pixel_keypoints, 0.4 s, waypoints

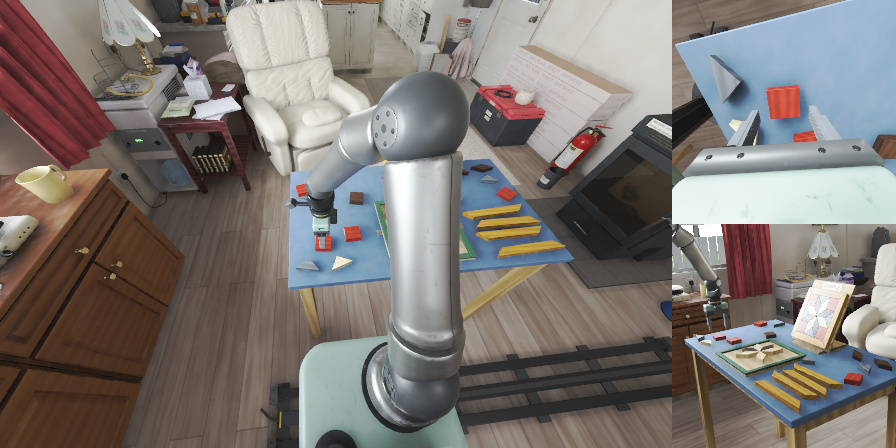R -42 36 772, 0 62 78, 0 -78 62, 70. Base. Camera 688, 0 -62 -78

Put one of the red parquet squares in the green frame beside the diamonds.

R485490539486540535487508533 B500500500
